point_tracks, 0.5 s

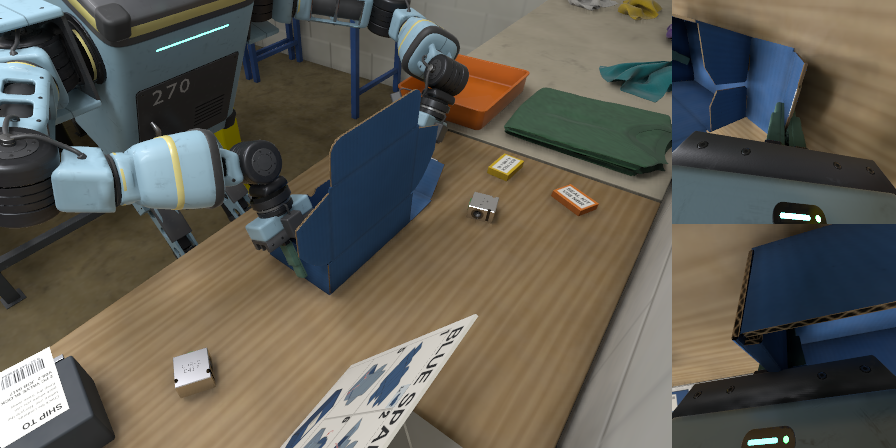R -57 79 764, 36 85 39, 66 -52 54, 9. L 160 -124 950, -34 91 25, 56 -1 83, 2. Base. Camera 595, -4 -74 -68
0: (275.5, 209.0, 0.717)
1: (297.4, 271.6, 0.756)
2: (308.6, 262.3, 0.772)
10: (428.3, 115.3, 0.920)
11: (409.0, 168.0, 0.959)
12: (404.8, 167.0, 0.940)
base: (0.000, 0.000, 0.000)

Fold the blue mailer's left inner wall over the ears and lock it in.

0: (276.2, 213.7, 0.726)
1: (300.3, 274.2, 0.765)
2: (308.0, 267.7, 0.775)
10: (422.6, 97.9, 0.861)
11: (407.0, 154.2, 0.916)
12: (402.4, 154.7, 0.901)
